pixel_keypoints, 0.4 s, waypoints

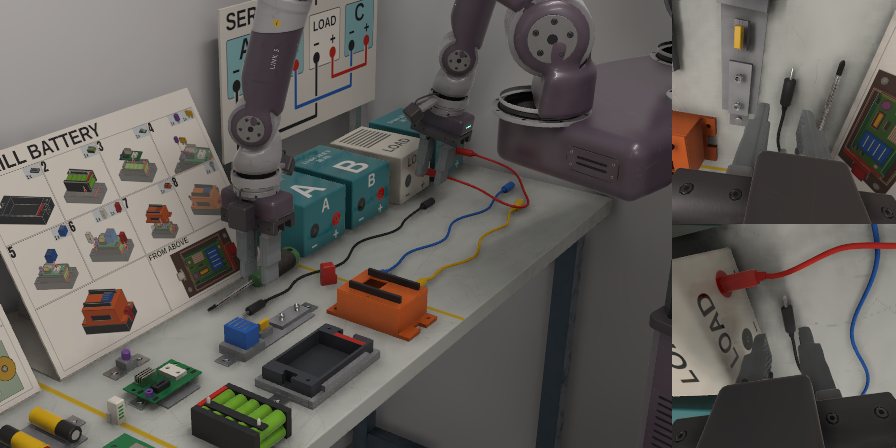R 168 -91 1880, -15 86 49, 81 40 -44, 28. L -109 66 1525, 0 91 40, -82 -23 53, 28. Base. Camera 744, 1 -91 -40

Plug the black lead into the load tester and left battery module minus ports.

R604373511578455511601471511 L417504514406608514434623513 B500500500
